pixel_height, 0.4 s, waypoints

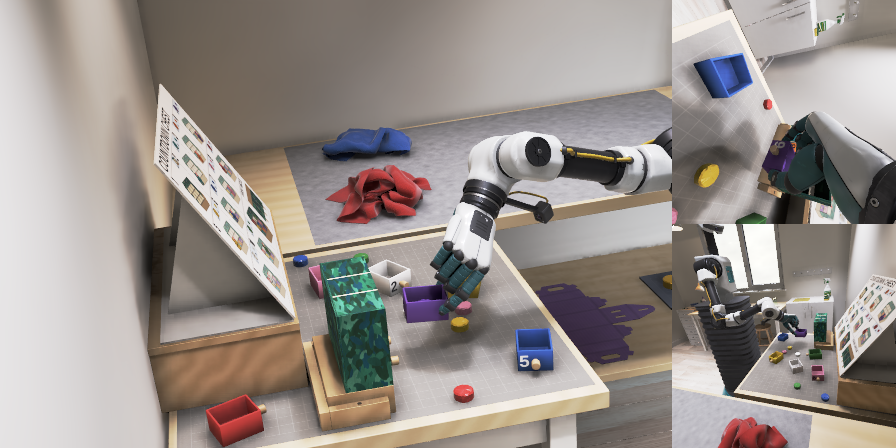R 82 681 1263, -62 78 -2, 4 0 -100, 29, tips 15 16 124, 15 75 125, 6 45 63, -10 43 56, -22 42 51. Base. Camera 772, -5 40 92, 99 11 0

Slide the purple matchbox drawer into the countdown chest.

R420316067500510520484t501518497i502483497m500500500r500500500l500500500 B500500500
